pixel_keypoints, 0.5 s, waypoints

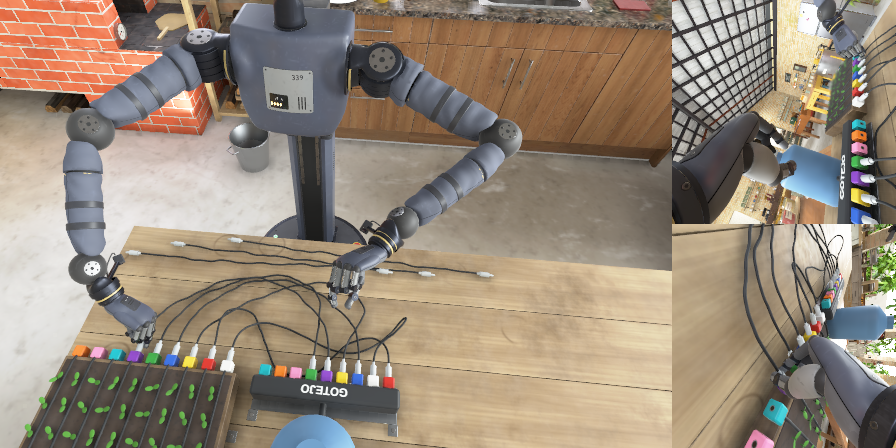R -482 288 967, -19 92 35, 98 17 10, 0, tips 25 45 123, 16 63 128, 6 45 63, -10 42 56, -22 42 51. L 12 165 840, -23 97 -1, 81 19 56, 10, tips 15 -29 124, 15 -65 125, 6 -44 74, -10 -41 66, -22 -40 59. Base. Camera 990, 1 -61 -79

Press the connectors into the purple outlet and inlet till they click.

R303613498297674497309676498t491510496i503477493r500500500l500500500 L559526559572593594567603589t500501500i500500500m500500500r500500500l500500499 B500500500
